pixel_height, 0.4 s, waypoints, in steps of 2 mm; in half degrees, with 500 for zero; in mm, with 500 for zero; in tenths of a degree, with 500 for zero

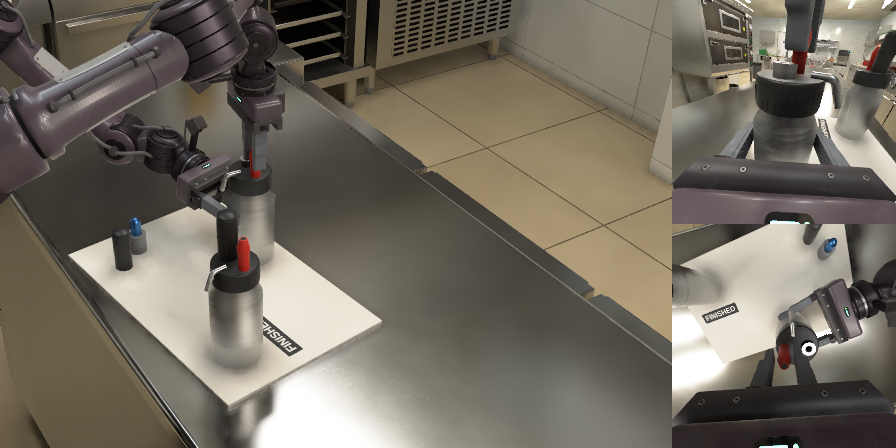R -99 804 1363, 0 100 0, -44 0 90, 26. L -108 914 1383, 77 14 -63, -63 0 -78, 76. Base. Camera 1890, 2 56 83, 100 -4 0

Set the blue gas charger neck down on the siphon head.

R254151548500500500503 L250207488500500500491 B500500500
